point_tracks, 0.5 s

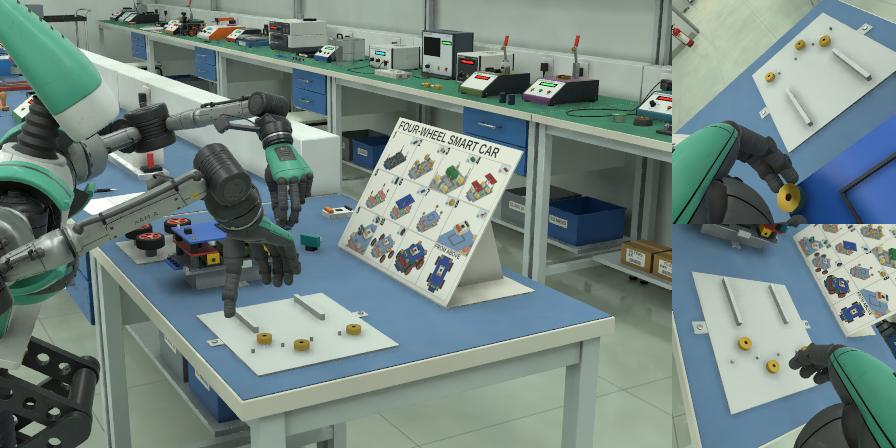R -117 99 1305, 0 96 27, 34 -25 91, 96, tips 15 -21 118, 21 114 119, 4 115 121, -12 116 117, -27 111 98. L -101 -12 1786, 0 96 28, -41 -26 87, 27, tips 15 -26 124, 24 -67 125, 6 -68 125, -10 -42 56, -22 -42 51. Base. Camera 583, -1 -96 -27
0: (247.9, 210.4, 1.273)
1: (232.1, 308.6, 1.253)
2: (267.4, 281.5, 1.358)
3: (0.015, -0.021, 0.118)
4: (0.021, 0.114, 0.119)
5: (0.004, 0.115, 0.121)
6: (-0.012, 0.116, 0.117)
7: (-0.027, 0.111, 0.098)
10: (280.5, 154.3, 1.752)
11: (276.9, 213.5, 1.806)
12: (285.9, 219.7, 1.765)
13: (0.015, -0.026, 0.124)
14: (0.024, -0.067, 0.125)
15: (0.006, -0.068, 0.125)
16: (-0.010, -0.042, 0.056)
17: (-0.022, -0.042, 0.051)
base: (0.000, 0.000, 0.000)

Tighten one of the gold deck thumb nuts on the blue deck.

0: (247.7, 210.2, 1.273)
1: (232.0, 308.4, 1.253)
2: (267.3, 281.3, 1.358)
3: (0.016, -0.020, 0.118)
7: (-0.028, 0.113, 0.096)
10: (279.9, 154.1, 1.752)
11: (267.8, 216.5, 1.785)
12: (293.8, 216.9, 1.783)
13: (0.015, -0.025, 0.125)
14: (0.024, -0.069, 0.125)
15: (0.006, -0.069, 0.125)
16: (-0.010, -0.040, 0.064)
17: (-0.021, -0.041, 0.055)
